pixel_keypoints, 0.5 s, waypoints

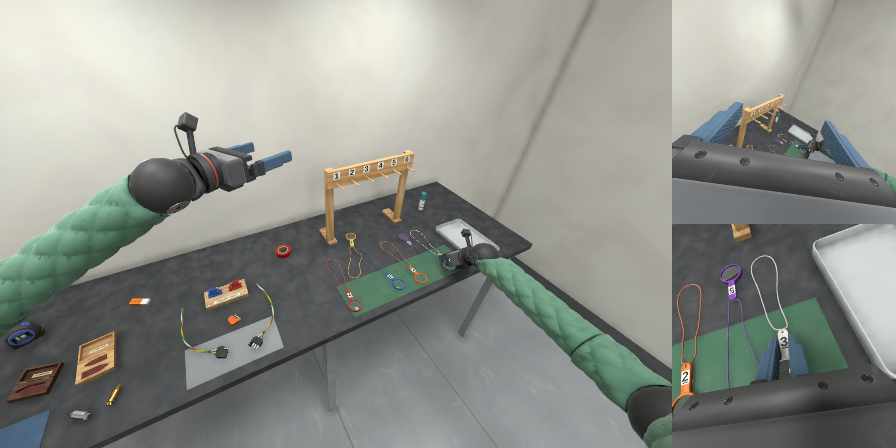R 436 131 1095, -24 12 96, 94 -21 26, 13. L -147 -151 571, 62 -44 66, 79 30 -54, 110. Camera 807, 0 -78 -63

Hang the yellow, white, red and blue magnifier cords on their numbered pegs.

R624486389598493401603492399 L378418500451399500411385500
